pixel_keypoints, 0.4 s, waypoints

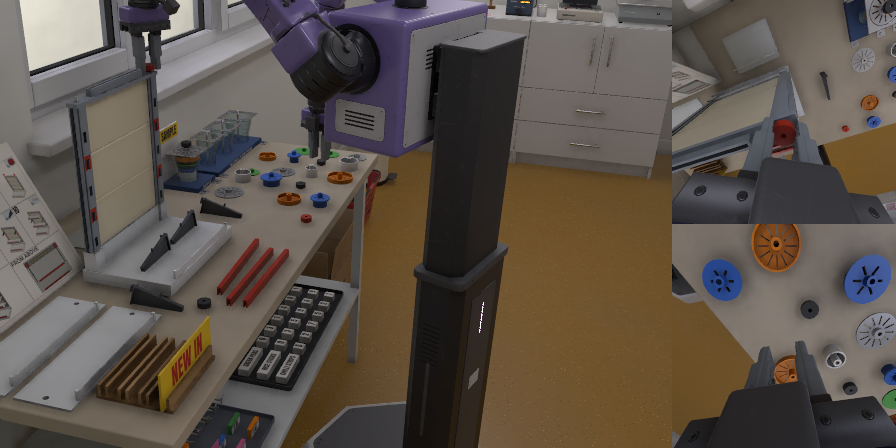R -44 -187 2008, -3 91 42, -82 -27 51, 27. L -408 -348 1626, -3 91 41, 74 -26 62, 25. Base. Camera 1521, 3 -91 -41

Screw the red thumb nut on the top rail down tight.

R484330500 L308176499317262490308260510 B500500500
